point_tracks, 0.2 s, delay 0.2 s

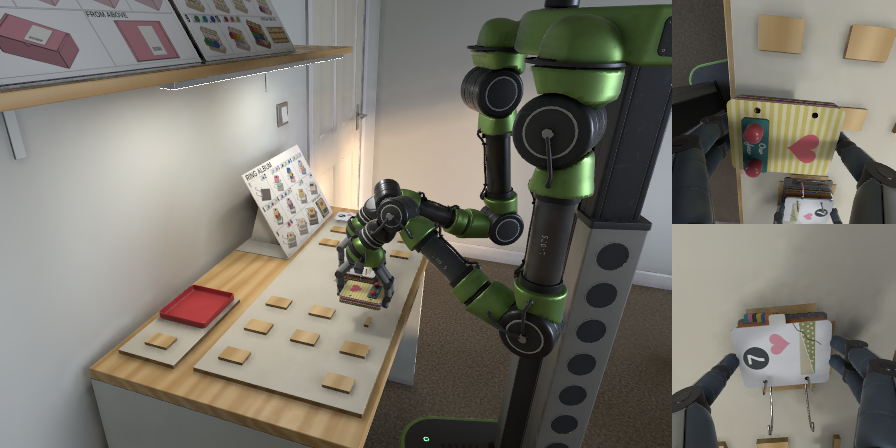R 72 123 1332, -1 92 40, 95 13 -30, 98, tips 0 -58 146, 12 57 147, -12 57 147. L 66 171 1106, -1 92 40, -94 -15 30, 97, tips 0 58 146, 12 -57 147, -12 -57 147. Base. Camera 1515, 1 -92 -40
0: (360.8, 227.5, 1.285)
1: (340.4, 262.0, 1.350)
2: (379.4, 268.5, 1.315)
3: (0.000, -0.058, 0.146)
4: (0.012, 0.057, 0.147)
5: (-0.012, 0.057, 0.147)
10: (364.3, 249.7, 1.057)
11: (339.6, 289.3, 1.123)
12: (386.1, 298.6, 1.088)
13: (0.000, 0.058, 0.146)
14: (0.012, -0.057, 0.147)
15: (-0.012, -0.057, 0.147)
base: (0.000, 0.000, 0.000)

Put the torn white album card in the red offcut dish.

0: (360.8, 226.2, 1.283)
1: (342.8, 261.2, 1.346)
2: (376.9, 266.8, 1.315)
3: (0.000, -0.053, 0.146)
4: (0.012, 0.053, 0.147)
5: (-0.012, 0.053, 0.147)
10: (364.3, 249.5, 1.057)
11: (342.4, 289.8, 1.121)
12: (383.1, 297.9, 1.090)
13: (0.000, 0.048, 0.147)
14: (0.012, -0.049, 0.148)
15: (-0.012, -0.049, 0.148)
